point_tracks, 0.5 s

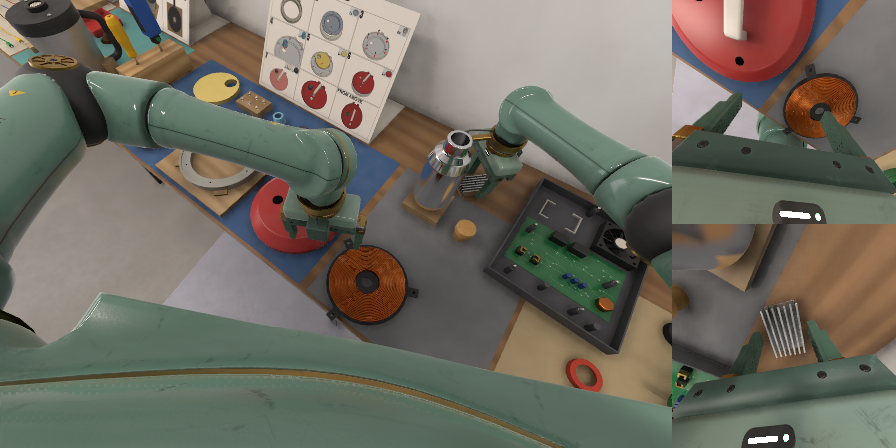R 340 -103 688, 1 47 88, -13 -87 47, 62. L -21 24 530, 0 47 88, 98 16 -9, 110. Base. Camera 586, 0 -47 -88
0: (500.6, 145.3, 0.582)
1: (481.7, 194.6, 0.669)
2: (469.5, 167.3, 0.707)
10: (321.0, 201.0, 0.424)
11: (358.3, 241.7, 0.524)
12: (290.0, 230.1, 0.535)
base: (0.000, 0.000, 0.000)

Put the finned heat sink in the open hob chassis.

0: (498.0, 148.2, 0.590)
1: (479.7, 196.5, 0.677)
2: (467.7, 169.4, 0.715)
